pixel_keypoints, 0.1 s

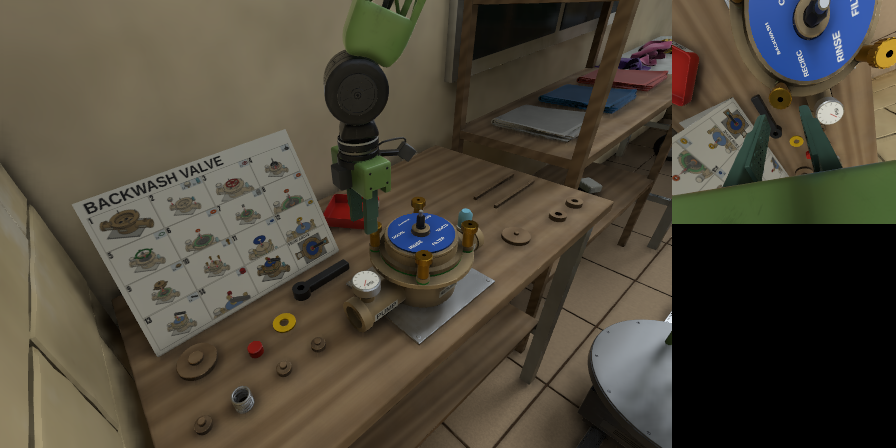R 50 2 637, 10 81 57, 47 47 -75, 39. Base. Camera 529, -11 -81 -57

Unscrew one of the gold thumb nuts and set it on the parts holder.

R532407512530484513541509508 B500500500
